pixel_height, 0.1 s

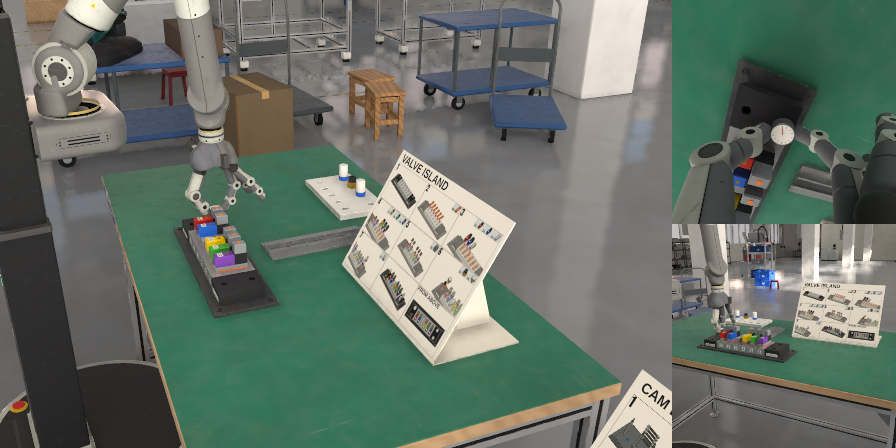R -297 732 1664, 0 100 0, 76 0 64, 28, tips 0 -28 175, 30 119 162, 0 23 177, -30 119 162. Base. Camera 809, 0 42 91, 100 0 0

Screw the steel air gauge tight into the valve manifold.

R215206077500553500485t500514496i500492506m500481493r500492506 B500500500
